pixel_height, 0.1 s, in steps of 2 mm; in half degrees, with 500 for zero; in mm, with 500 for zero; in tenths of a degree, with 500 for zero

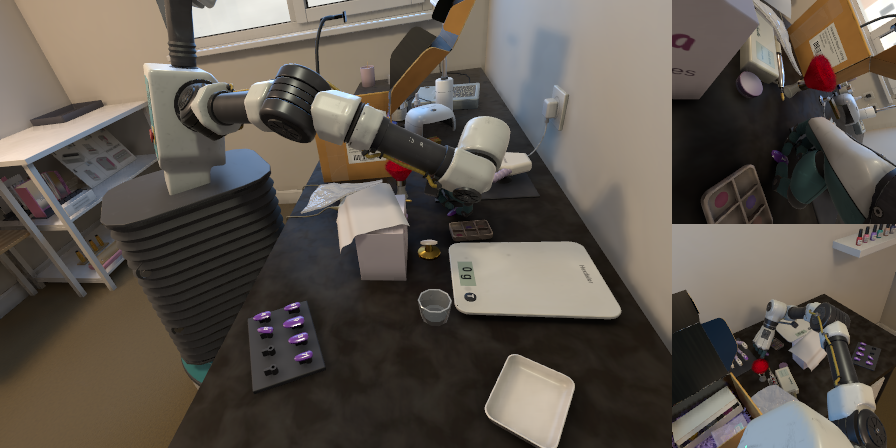R 197 442 660, 27 96 9, -44 4 90, 5, tips 18 33 106, 20 59 108, 7 45 63, -10 42 56, -22 42 51. Base. Camera 1195, -9 55 83, 99 16 0

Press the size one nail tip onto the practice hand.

R456206382500506502495t500507496i501492496m500500500r500499500l501500501 B500500500
